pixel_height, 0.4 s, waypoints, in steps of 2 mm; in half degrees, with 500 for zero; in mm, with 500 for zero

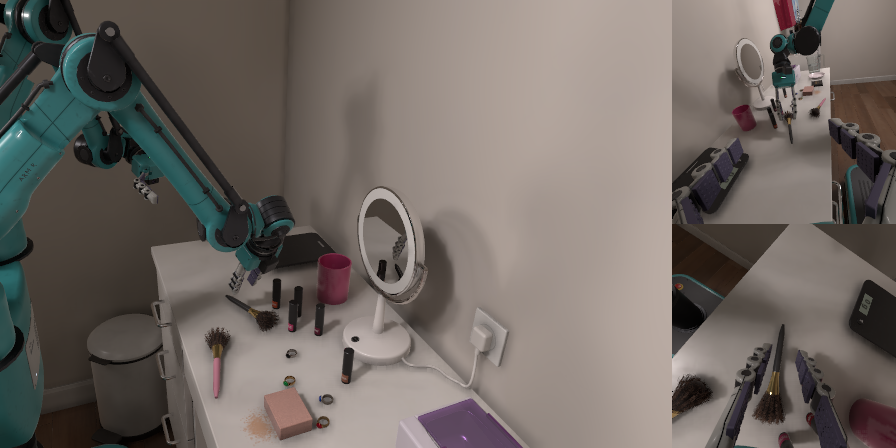R -167 617 1007, -30 85 43, 71 -10 70, 38. L -353 478 1174, 71 29 -64, -67 1 -74, 116. Camera 1457, 3 41 91, 100 -7 0

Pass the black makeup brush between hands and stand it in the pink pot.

R243284415496495499500 L179193490500500500500
